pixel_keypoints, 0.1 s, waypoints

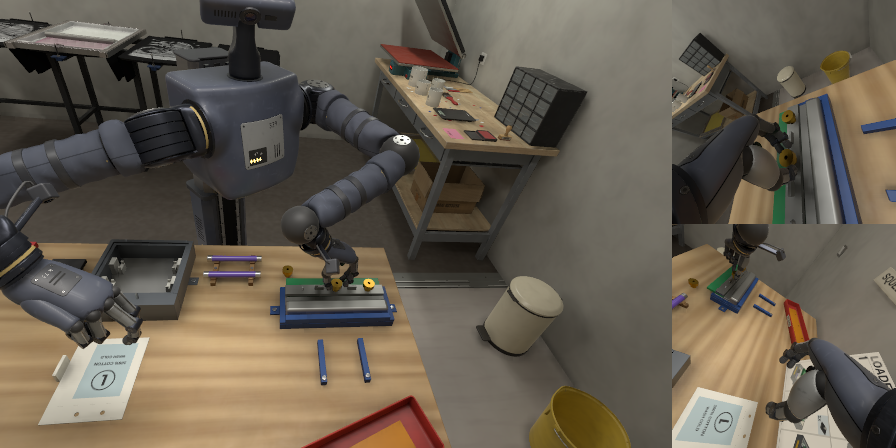R -341 154 498, -13 78 62, 99 15 2, 62, tips 15 8 125, 24 86 125, 6 86 125, -10 40 66, -22 39 60. L 3 139 802, -13 78 61, -86 22 -46, 25, tips 15 -27 124, 24 -67 125, 6 -67 125, -10 -40 66, -22 -39 60. Base. Camera 670, 13 -78 -61

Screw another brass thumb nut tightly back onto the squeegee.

R242570500240646499298660499t500500500i500500500m500500500r500500500l500500500 L508531501495589507505583496t500496500i500502500m500503500r500500500l501501498 B500500500
